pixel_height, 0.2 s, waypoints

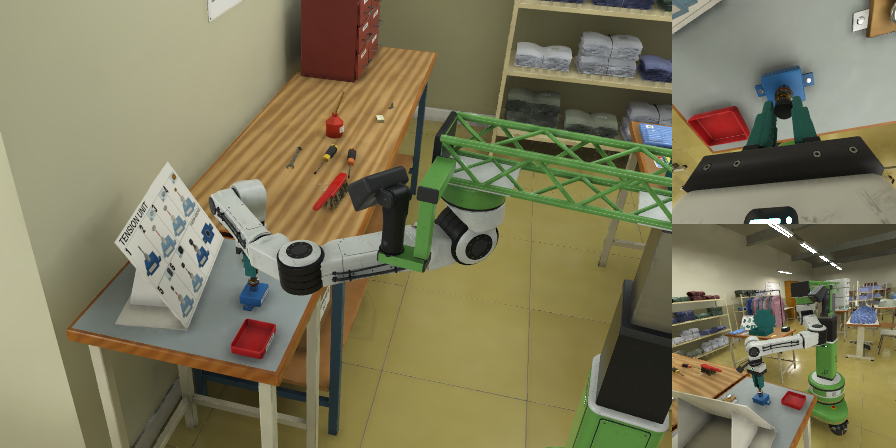R -193 1070 1428, 0 100 0, 31 0 95, 24. Base. Camera 1171, 1 54 84, 100 -3 0

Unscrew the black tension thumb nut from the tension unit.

R252268101500500500489
